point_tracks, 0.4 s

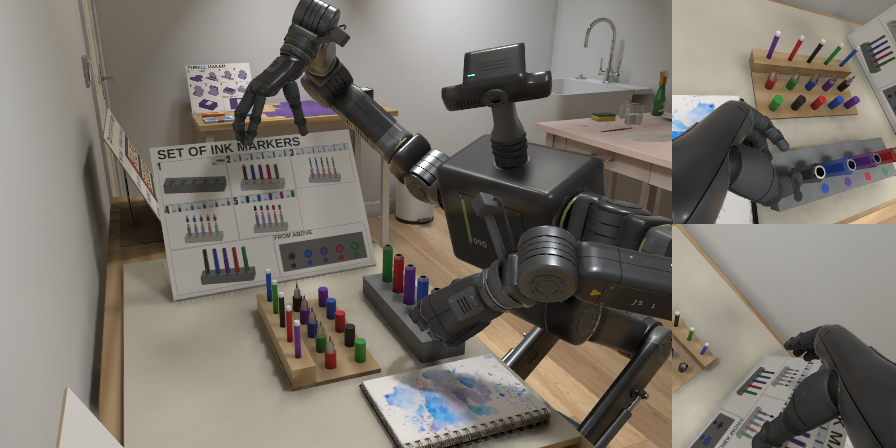R -109 -164 1076, 2 94 35, -81 22 -54, 96, tips 15 -12 123, 21 106 124, 4 106 125, -13 107 122, -28 104 102. L 148 129 888, -3 25 97, 89 -44 14, 15, tips 16 -26 124, 15 -69 125, 6 -43 73, -10 -40 66, -22 -40 59. Base. Camera 536, -2 -94 -35
0: (271.4, 65.1, 1.034)
1: (301.8, 128.9, 1.107)
2: (246.4, 137.4, 1.045)
3: (0.015, -0.012, 0.123)
4: (0.021, 0.106, 0.124)
5: (0.004, 0.106, 0.125)
6: (-0.013, 0.107, 0.122)
7: (-0.028, 0.104, 0.102)
10: (451.2, 298.9, 0.772)
11: (443.4, 303.5, 0.890)
12: (423.4, 314.1, 0.885)
13: (0.016, -0.026, 0.124)
14: (0.015, -0.069, 0.125)
15: (0.006, -0.043, 0.073)
16: (-0.010, -0.040, 0.066)
17: (-0.022, -0.040, 0.059)
base: (0.000, 0.000, 0.000)

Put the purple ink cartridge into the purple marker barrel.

0: (271.4, 65.1, 1.034)
1: (301.8, 128.8, 1.107)
2: (246.5, 137.3, 1.045)
10: (465.8, 271.4, 0.769)
11: (444.4, 283.9, 0.887)
12: (423.3, 289.3, 0.879)
13: (0.015, -0.025, 0.124)
14: (0.015, -0.068, 0.125)
17: (-0.021, -0.039, 0.059)
